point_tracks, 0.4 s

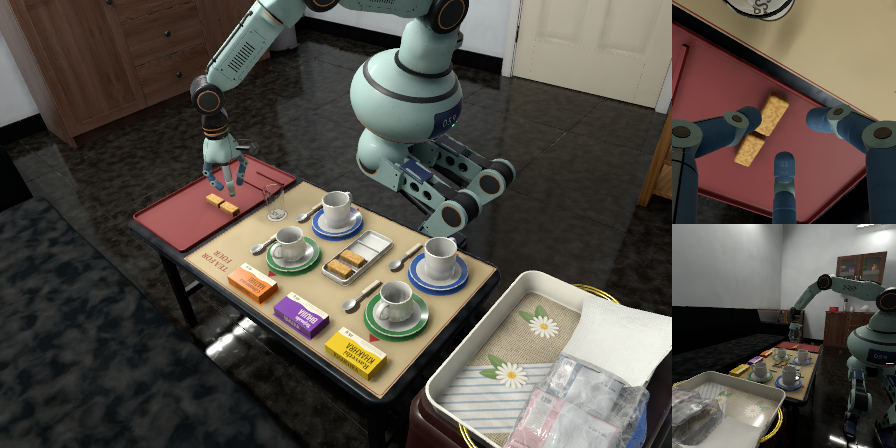R -275 -99 1311, 8 79 61, -67 50 -55, 40, tips 0 -28 147, 24 14 146, -24 14 146. Base. Camera 1240, -8 -78 -62
0: (219.0, 144.3, 1.238)
1: (238.3, 179.7, 1.328)
2: (220.2, 190.2, 1.295)
3: (0.000, -0.028, 0.147)
4: (0.024, 0.014, 0.146)
5: (-0.024, 0.014, 0.146)
base: (0.000, 0.000, 0.000)

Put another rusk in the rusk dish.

0: (214.3, 154.2, 1.274)
1: (233.0, 188.1, 1.364)
2: (215.1, 198.4, 1.331)
3: (0.000, -0.028, 0.146)
4: (0.023, 0.015, 0.146)
5: (-0.023, 0.014, 0.146)
